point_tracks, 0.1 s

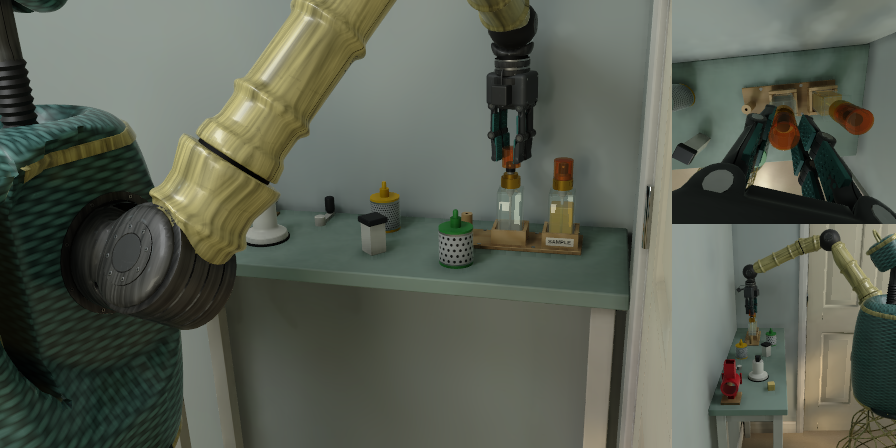R 331 -139 1377, 7 94 33, 75 17 -64, 32. Camera 544, -7 -94 -34
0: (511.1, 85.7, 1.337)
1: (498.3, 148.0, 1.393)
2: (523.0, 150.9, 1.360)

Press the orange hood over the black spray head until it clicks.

0: (511.1, 85.7, 1.337)
1: (500.5, 148.2, 1.390)
2: (520.6, 150.6, 1.363)
